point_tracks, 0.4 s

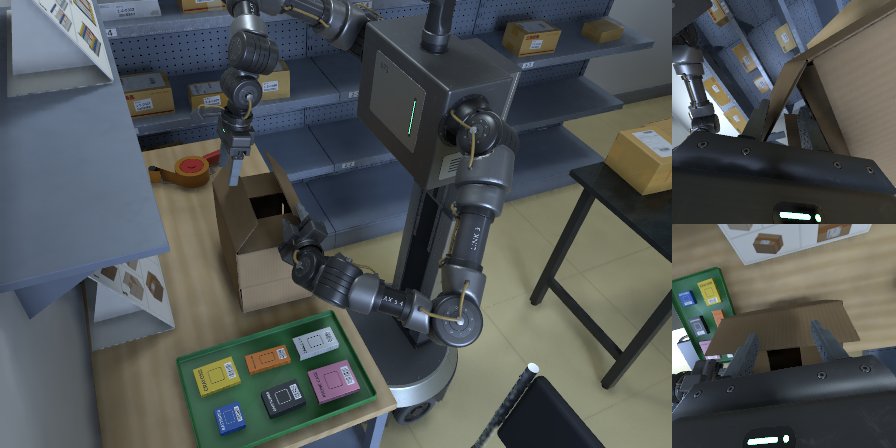R -253 -124 1260, -24 80 55, -42 -60 68, 71. L -100 -18 1264, -27 -59 76, -66 69 29, 40. Base. Camera 1123, 6 -73 -68
0: (234.4, 124.2, 1.194)
1: (232.8, 180.7, 1.229)
2: (221.9, 160.0, 1.291)
10: (304.2, 247.0, 1.172)
11: (284.6, 224.3, 1.272)
12: (300.9, 206.6, 1.255)
base: (0.000, 0.000, 0.000)

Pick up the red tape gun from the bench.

0: (229.5, 98.1, 1.307)
1: (225.9, 150.2, 1.319)
2: (215.4, 139.8, 1.379)
10: (313.6, 247.1, 1.154)
11: (289.6, 224.2, 1.250)
12: (309.8, 208.6, 1.242)
